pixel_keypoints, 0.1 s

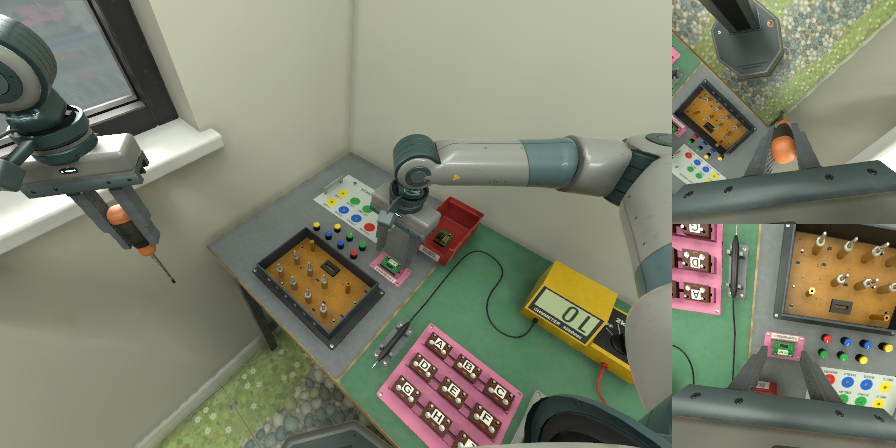R 132 68 684, 0 66 75, -72 -52 45, 60. L -312 21 472, 0 66 75, -98 16 -13, 29. Base. Head -12 49. Camera 629, 0 -66 -75

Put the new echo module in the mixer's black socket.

R563495510569561509542531509 L257431499297520504310516495 B500500500 E500500
